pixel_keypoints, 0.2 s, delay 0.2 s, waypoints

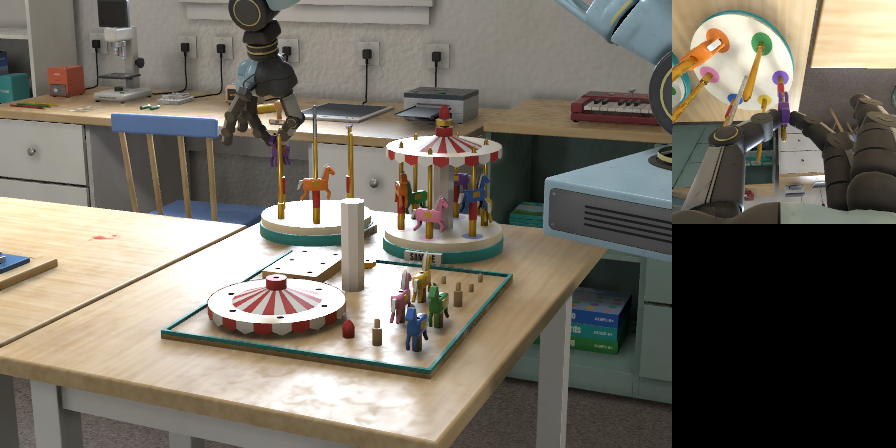R -121 -173 2121, 9 84 54, -89 -17 42, 5, tips 0 -14 176, 30 95 177, 0 14 177, -30 94 177. Base. Camera 575, -1 -97 -26

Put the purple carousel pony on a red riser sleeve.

R432319505443400506435399505t500503499i500500500m500496499r500500500 B499500500
